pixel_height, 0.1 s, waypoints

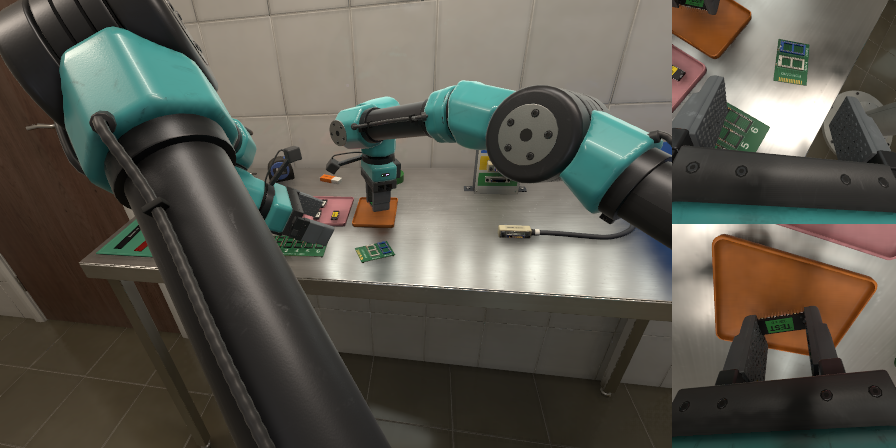R 54 437 778, -5 100 -1, -23 0 97, 36. L -70 379 619, 82 54 20, 23 1 -97, 94. Camera 473, -5 53 84, 100 10 0

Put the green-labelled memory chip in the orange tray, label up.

R377206019500500497464 L318219094500500499500
